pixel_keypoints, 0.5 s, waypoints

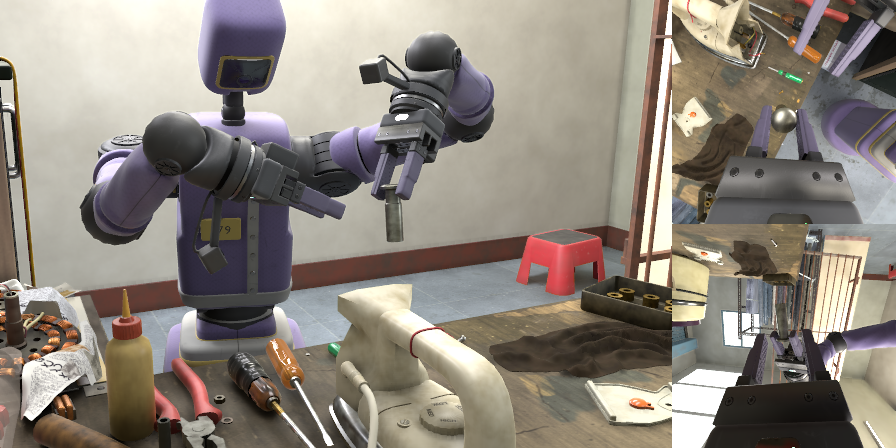R -13 -18 788, 85 36 39, -41 -3 91, 40. L 65 -41 815, -30 91 -28, -70 -1 71, 27. Camera 339, 1 -97 -23

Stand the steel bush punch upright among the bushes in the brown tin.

R352388477463452478444453479 L652316547635446526652445557
